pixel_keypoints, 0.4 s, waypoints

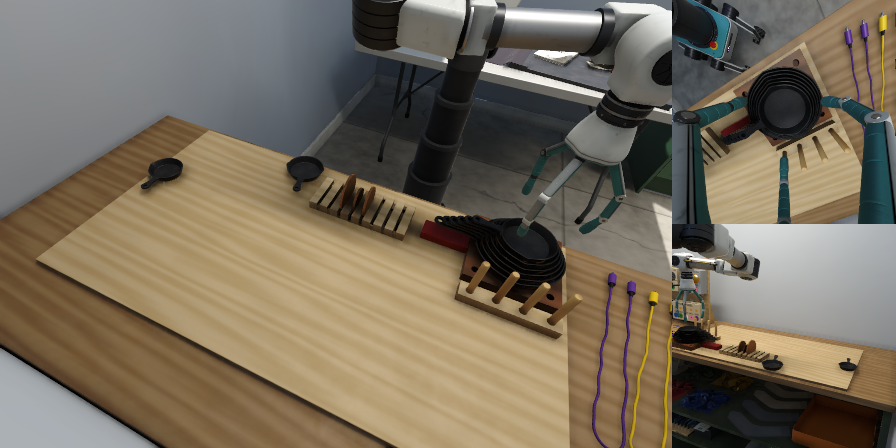R 390 -16 640, -6 67 74, 9 74 -67, 126, tips 0 -69 200, 60 34 199, -60 35 199. Base. Camera 596, 6 -68 -73

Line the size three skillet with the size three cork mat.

R742407499687446496724527502t500502500i497498500m502499500
